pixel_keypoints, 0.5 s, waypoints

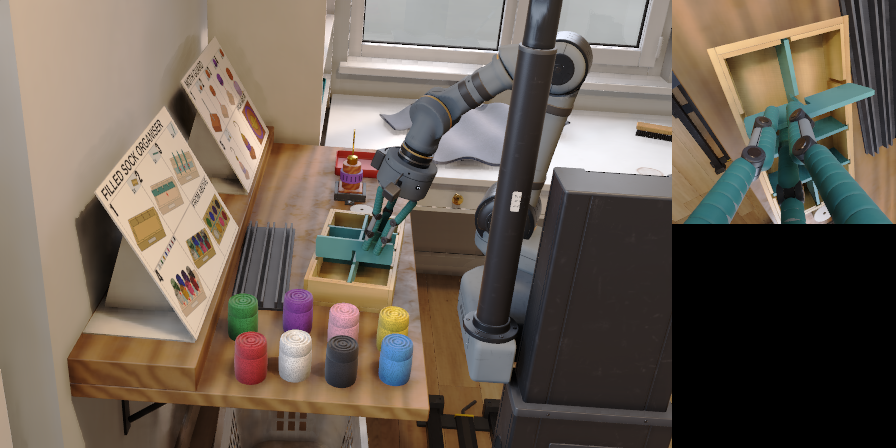R 72 41 1576, -36 81 46, -87 -12 -47, 11. Base. Camera 839, 6 -89 -45

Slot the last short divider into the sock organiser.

R557485512539559510529557512 B500500500
